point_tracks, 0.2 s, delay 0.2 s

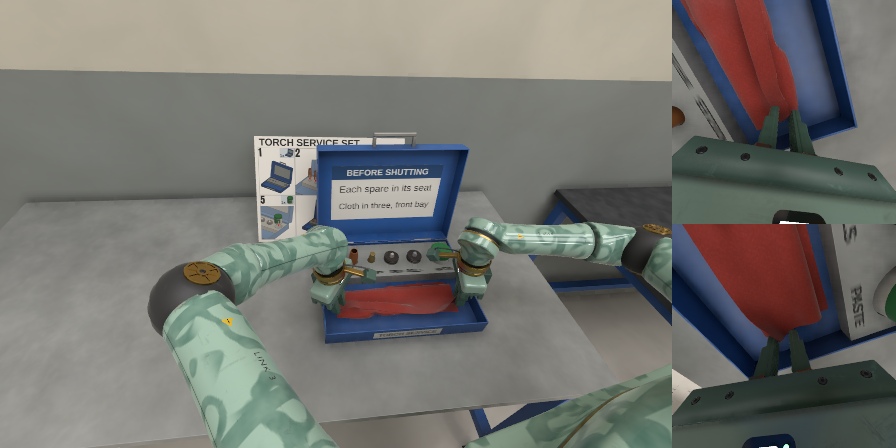R 307 183 783, 5 74 68, 11 -68 73, 16. L 6 194 752, 14 73 67, -48 64 -60, 16. Base. Camera 688, 5 -73 -69
0: (470.0, 265.1, 0.701)
1: (459.5, 302.3, 0.769)
2: (456.9, 290.2, 0.796)
10: (330.1, 273.0, 0.671)
11: (333.8, 310.0, 0.741)
12: (340.9, 298.1, 0.763)
base: (0.000, 0.000, 0.000)

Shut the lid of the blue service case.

0: (476.4, 270.4, 0.679)
1: (465.0, 308.3, 0.747)
2: (462.2, 295.6, 0.773)
10: (330.7, 279.5, 0.650)
11: (334.3, 317.0, 0.720)
12: (341.6, 304.5, 0.742)
